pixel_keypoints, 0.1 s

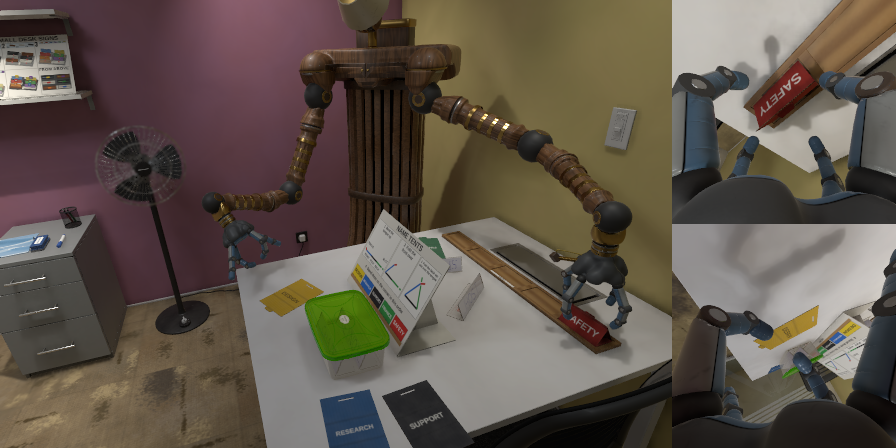R -287 144 1468, 61 79 2, 66 -50 -56, 46, tips 0 -33 163, 146 0 158, 0 33 163, -145 0 159. L 724 237 1117, 7 90 43, -31 -38 87, 132, tips 0 76 179, 75 0 179, 0 -76 179, -75 0 179. Base. Camera 814, -5 -91 -42

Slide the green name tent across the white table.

R404518500419560498427551502t500500500i500500500m501500500r497500498 L763551485733587484777628489t500501500i500500500m500500500r499500500 B500500500
